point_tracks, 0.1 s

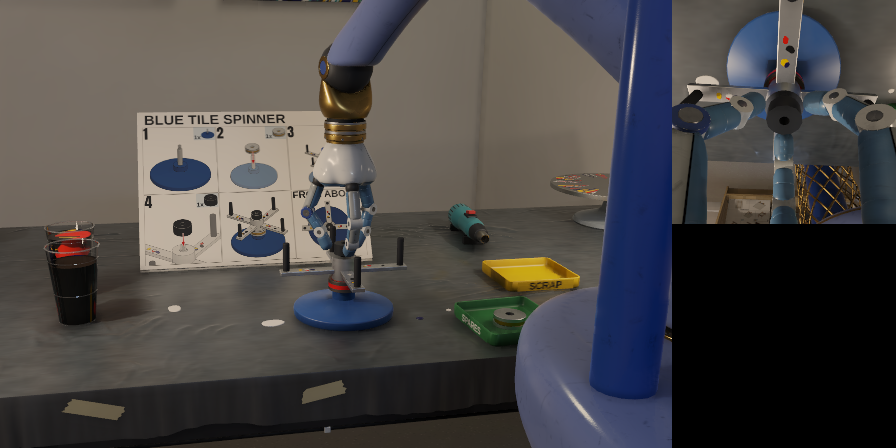R 12 26 1063, -1 97 25, 97 7 -24, 36, tips 0 -26 146, 23 13 146, -23 13 146. Base. Camera 395, 1 -97 -24
0: (343.9, 160.2, 1.032)
1: (324.5, 239.5, 1.069)
2: (361.7, 242.5, 1.056)
3: (0.000, -0.026, 0.146)
4: (0.023, 0.013, 0.146)
5: (-0.023, 0.013, 0.146)
base: (0.000, 0.000, 0.000)

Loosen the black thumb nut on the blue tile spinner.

0: (343.3, 160.2, 1.032)
1: (324.8, 238.9, 1.073)
2: (360.8, 243.0, 1.053)
5: (-0.022, 0.013, 0.146)
